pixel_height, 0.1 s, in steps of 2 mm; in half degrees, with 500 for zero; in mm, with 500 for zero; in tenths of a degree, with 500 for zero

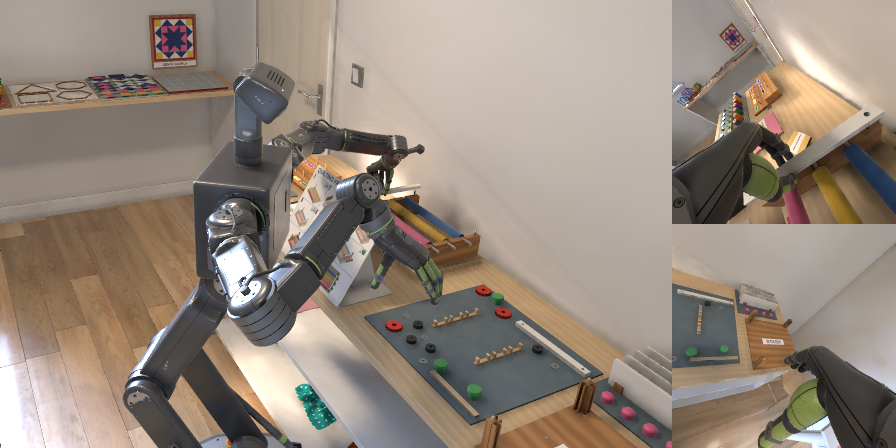R 174 686 1127, 0 100 0, 98 0 -20, 96, tips 15 -12 123, 21 106 124, 4 106 125, -13 107 122, -28 104 102. L 214 916 2158, 4 100 2, 44 0 -90, 16, tips 16 -30 124, 24 -61 125, 6 -60 125, -10 -43 56, -22 -41 51. Base. Camera 1857, 3 44 90, 100 -6 0

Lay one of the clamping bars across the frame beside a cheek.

R404287586t500500500 L381189470500500500485t500489497i499504499m500507497r500500500l501501501 B500500500
